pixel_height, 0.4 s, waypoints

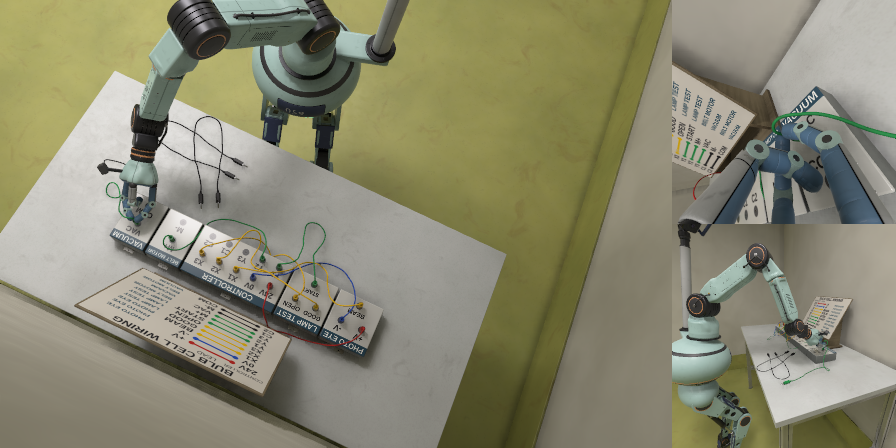R -371 1429 456, -16 49 -86, 10 87 47, 13, tips 0 28 99, 6 2 145, -10 4 147. Base. Camera 1531, 11 95 30, 99 -11 0

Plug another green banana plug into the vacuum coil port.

R134217086500500500487t500500501i491500495m511496495 B500500500
